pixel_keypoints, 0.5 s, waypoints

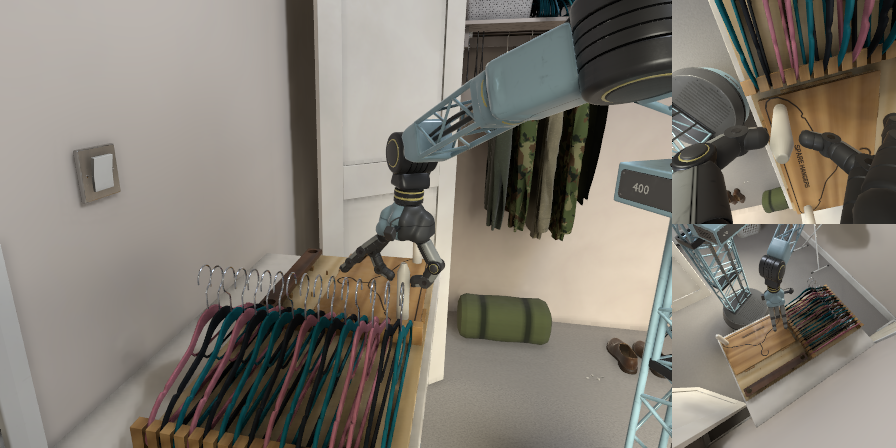R 141 122 1025, -2 94 33, -85 -19 49, 36, tips 0 -31 158, 30 124 157, 0 29 160, -30 125 156. Base. Camera 541, -1 -96 -30

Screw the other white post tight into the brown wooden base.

R569504502576583517554585479t500500500i500500501m500501500r500500499
